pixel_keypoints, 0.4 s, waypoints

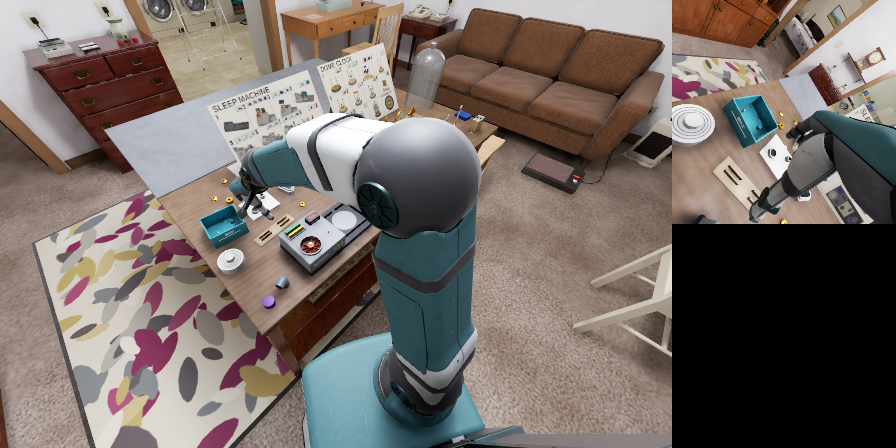R -226 -48 707, 9 50 86, -82 -46 35, 72, tips 15 -12 123, 16 106 124, 6 44 74. Base. Head -13 51. Camera 652, 0 -63 -77

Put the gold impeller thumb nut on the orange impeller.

R398425515425479513406460508t500511501i500489501m500500500 B500500500
